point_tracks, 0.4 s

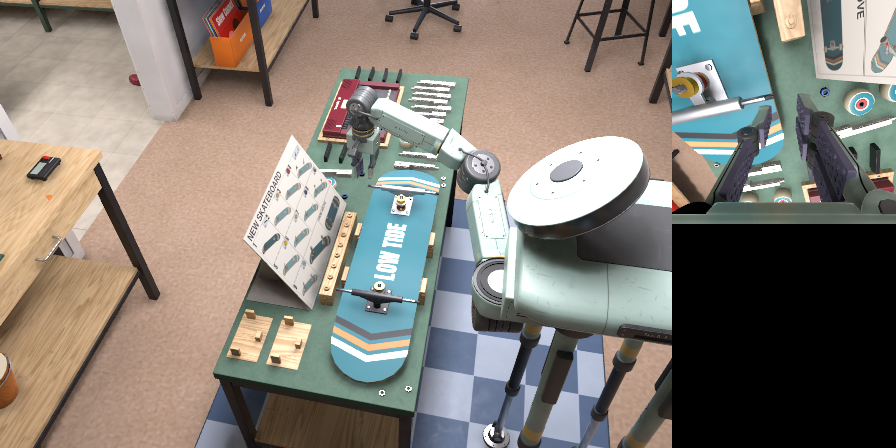R 86 -159 1788, 6 69 73, -89 -29 35, 27. Base. Camera 1346, -7 -69 -72
0: (362.5, 138.5, 1.701)
1: (370.8, 172.0, 1.780)
2: (356.7, 168.1, 1.796)
base: (0.000, 0.000, 0.000)

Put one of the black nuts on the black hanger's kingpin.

0: (362.5, 138.5, 1.701)
1: (370.8, 172.1, 1.780)
2: (356.7, 168.1, 1.796)
base: (0.010, -0.048, 0.001)
